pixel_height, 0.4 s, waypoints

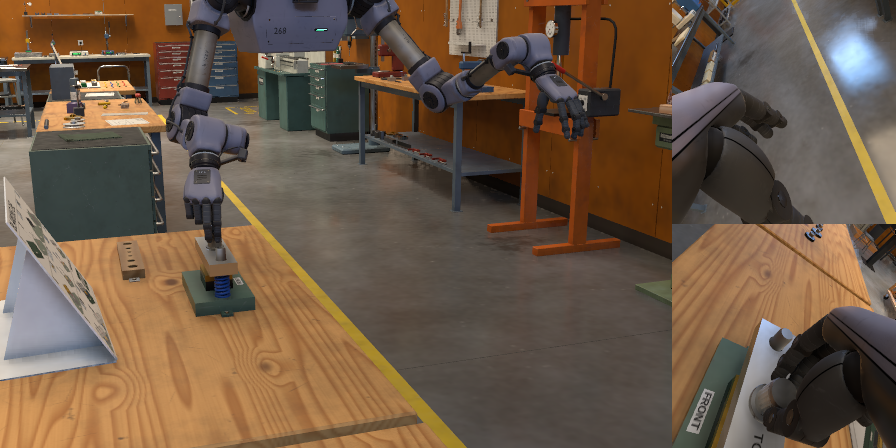R -259 434 1638, 1 100 0, 9 0 -100, 22, tips 14 28 124, 22 65 125, 5 64 125, -12 41 58, -27 38 53. L 530 279 1995, 0 100 0, -49 0 87, 96, tips 15 12 123, 26 -105 124, 5 -106 125, -16 -106 122, -40 -102 103. Base. Camera 571, 0 25 97, 100 1 0

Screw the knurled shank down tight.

R213233137500603501485t503514496i499493498m500494498r500501499l500501499 L552130293 B500500500
